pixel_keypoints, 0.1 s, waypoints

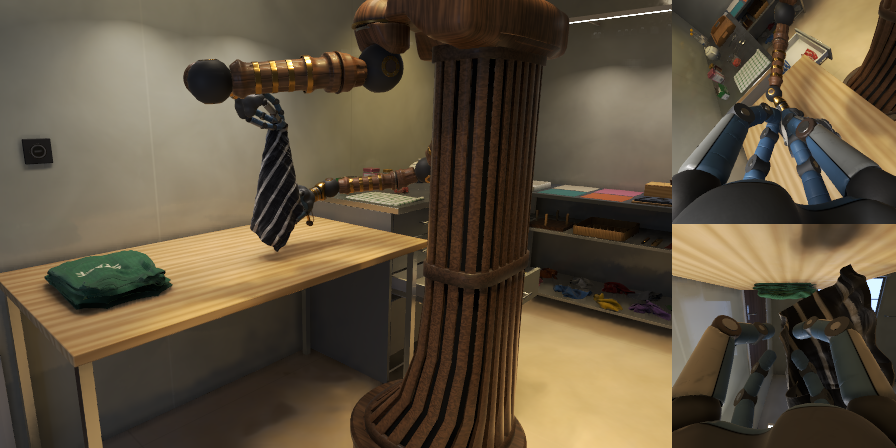R -235 -48 1842, -74 37 -56, 33 -52 -79, 42, tips 0 -32 178, 31 0 177, 0 30 177, -31 0 177. L -203 -362 1698, 68 44 58, 63 4 -78, 0, tips 0 6 181, 14 -3 176, 5 -11 183, -9 -4 181. Base. Camera 1319, 0 -98 -22

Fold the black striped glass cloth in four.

R462464499437486496440476501t500500499i499500499m500499500r501500499 L417319500444348500441349500t500462472i462503469m495554455r548504456 B501500500
